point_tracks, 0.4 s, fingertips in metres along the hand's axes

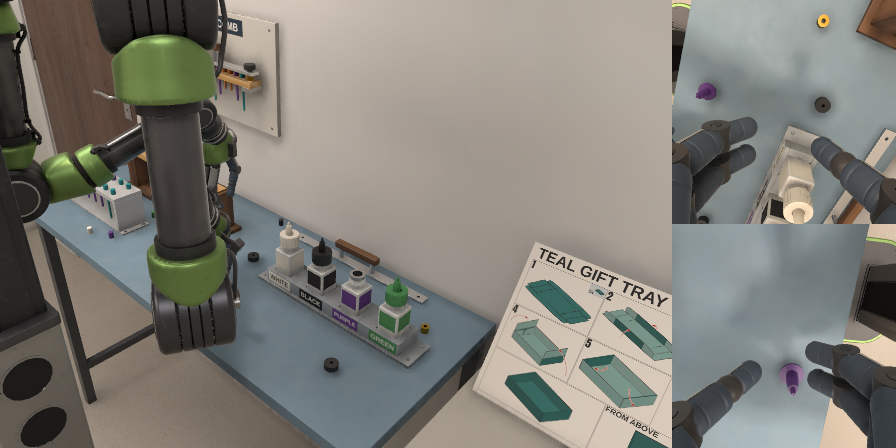R -249 117 1185, -2 87 50, -51 42 -75, 33, tips 0 -25 146, 12 24 147, -12 25 147. L -252 -63 1267, -2 87 50, 43 -44 79, 40, tips 0 29 145, 12 -28 147, -12 -28 147. Base. Camera 804, 3 -86 -50
0: (210.0, 229.7, 1.125)
1: (223.6, 273.0, 1.205)
2: (206.6, 285.6, 1.165)
3 thumb: (0.000, -0.025, 0.146)
4 index: (0.012, 0.024, 0.147)
5 middle: (-0.012, 0.025, 0.147)
10: (217.5, 144.3, 1.208)
11: (229.6, 189.4, 1.291)
12: (213.9, 200.2, 1.244)
13 thumb: (0.000, 0.029, 0.145)
14 index: (0.012, -0.028, 0.147)
15 middle: (-0.012, -0.028, 0.147)
base: (0.000, 0.000, 0.000)

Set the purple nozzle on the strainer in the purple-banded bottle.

0: (189.3, 233.9, 1.162)
1: (202.3, 275.4, 1.243)
2: (187.0, 288.3, 1.201)
3 thumb: (0.000, -0.026, 0.146)
5 middle: (-0.012, 0.024, 0.147)
10: (211.4, 147.2, 1.220)
11: (223.8, 191.5, 1.303)
12: (207.5, 202.3, 1.257)
14 index: (0.012, -0.029, 0.147)
